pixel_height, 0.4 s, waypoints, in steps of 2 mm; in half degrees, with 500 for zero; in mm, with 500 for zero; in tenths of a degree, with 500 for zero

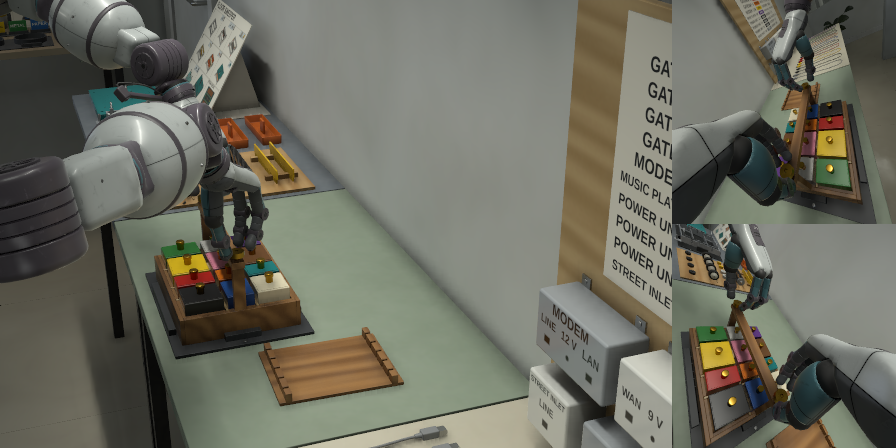R -181 680 1492, 1 100 -1, 54 0 84, 28, tips 21 34 154, 34 82 155, 9 82 155. L -264 682 1741, -1 100 -1, -79 0 61, 28, tips 21 -33 154, 34 -82 155, 9 -82 154. Base. Camera 1708, -1 40 92, 100 2 0

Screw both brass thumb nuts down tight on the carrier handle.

R235242513501450501499t500500500i500500500 L202189513501450499500t500501500m500499500 B500500500
